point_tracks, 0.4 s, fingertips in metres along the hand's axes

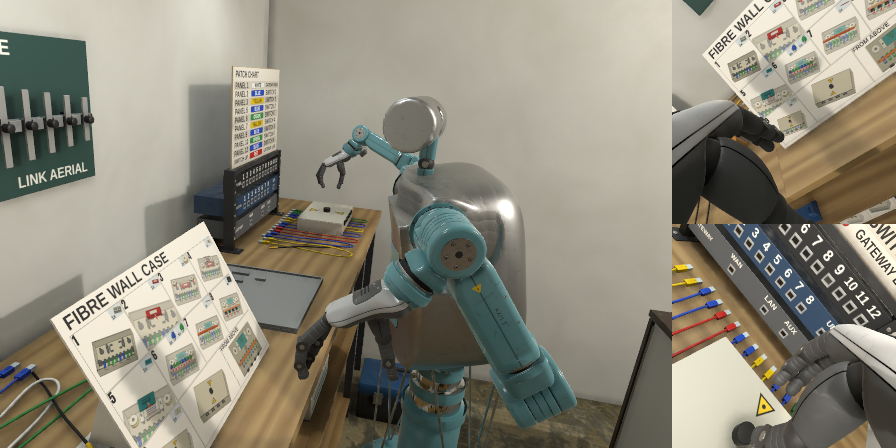R -20 -150 1825, -9 95 31, -100 -8 -4, 44, tips 15 17 125, 21 76 125, 4 76 126. L 17 194 638, -8 95 30, 100 8 0, 96, tips 15 12 123, 21 -106 124, 4 -106 125. Base. Camera 574, 8 -95 -30
0: (332.6, 152.8, 1.787)
1: (338.2, 184.5, 1.826)
2: (321.6, 183.1, 1.824)
3 thumb: (0.015, 0.017, 0.125)
4 index: (0.021, 0.076, 0.125)
5 middle: (0.004, 0.076, 0.126)
10: (356.1, 286.2, 0.602)
11: (390.8, 371.3, 0.638)
12: (304.6, 364.0, 0.638)
13 thumb: (0.015, 0.012, 0.123)
14 index: (0.021, -0.106, 0.124)
15 middle: (0.004, -0.106, 0.125)
base: (0.000, 0.000, 0.000)

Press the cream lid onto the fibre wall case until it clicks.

0: (336.0, 152.5, 1.752)
1: (341.7, 184.9, 1.790)
2: (324.6, 183.5, 1.788)
3 thumb: (0.015, 0.017, 0.124)
10: (356.3, 286.2, 0.602)
11: (391.0, 371.3, 0.638)
12: (304.7, 363.9, 0.638)
